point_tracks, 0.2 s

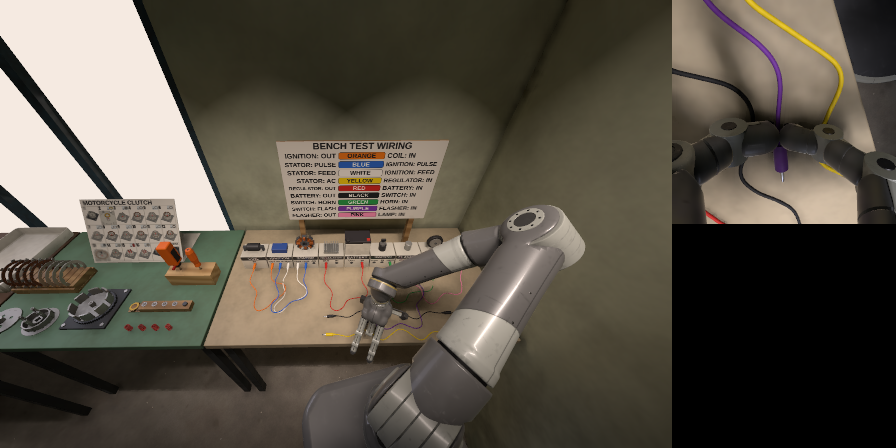R 143 386 911, -1 75 66, -45 59 -67, 0, tips 0 -16 159, 30 125 157, 0 6 161, -30 124 157. Base. Camera 907, 0 -73 -68
0: (376.4, 307.6, 0.831)
1: (373.2, 321.4, 0.917)
2: (371.5, 326.0, 0.904)
3: (0.000, -0.016, 0.159)
4: (0.030, 0.125, 0.157)
5: (0.000, 0.006, 0.161)
6: (-0.030, 0.124, 0.157)
base: (0.000, 0.000, 0.000)

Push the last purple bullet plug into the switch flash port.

0: (376.4, 307.9, 0.832)
1: (373.1, 321.9, 0.918)
2: (371.4, 326.4, 0.904)
3: (0.000, -0.013, 0.157)
4: (0.030, 0.121, 0.160)
5: (0.000, 0.000, 0.157)
6: (-0.030, 0.120, 0.160)
